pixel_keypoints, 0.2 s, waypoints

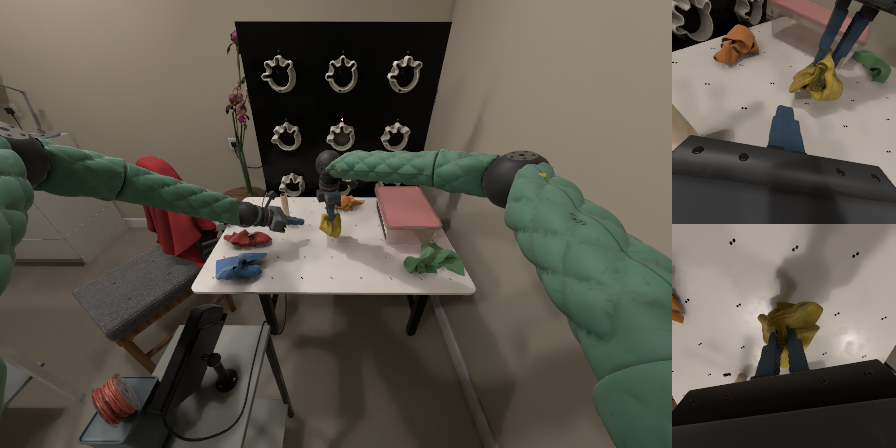R -21 -29 918, 0 80 60, 31 57 -76, 11. L -137 -8 938, 82 11 56, 42 54 -73, 0. Base. Head 2 36. Camera 637, 0 -80 -60

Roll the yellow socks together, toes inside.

R497445473496487470498491479 L434489500465498495463492504 B500500500 E500500
